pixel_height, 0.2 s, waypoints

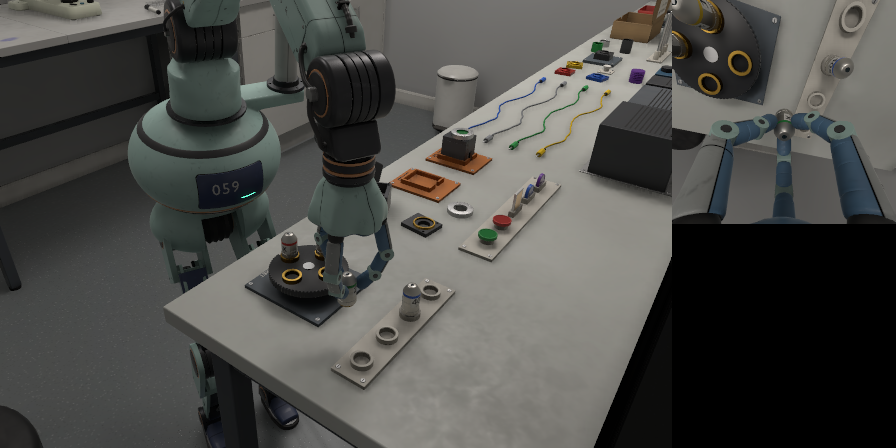R 16 440 573, 0 100 0, 61 0 -79, 19, tips 0 -17 145, 16 9 146, -15 9 146. Base. Camera 529, 0 53 85, 100 0 0

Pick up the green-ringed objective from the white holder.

R341268093500483500485t500513494i484491491m517491491 B500500500
